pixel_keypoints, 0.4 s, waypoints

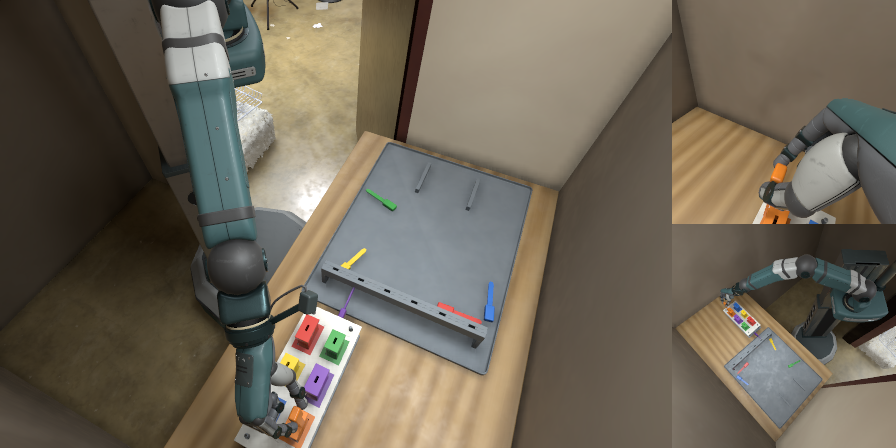R -59 273 566, 48 65 59, -38 76 -53, 8, tips 15 29 124, 15 61 125, 7 44 71. Base. Camera 828, 0 -58 -81

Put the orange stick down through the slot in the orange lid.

R397725533452767523445791527t499502499i500498500m500500500 B500500500
